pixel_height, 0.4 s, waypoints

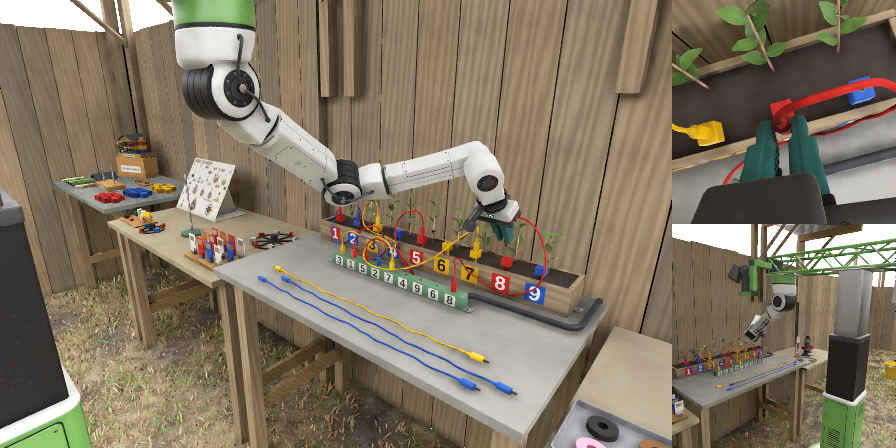R 436 357 998, 46 80 38, 64 0 -77, 12. Base. Camera 538, 0 30 95, 100 2 0

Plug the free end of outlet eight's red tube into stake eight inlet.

R506241156500501500488 B500500500
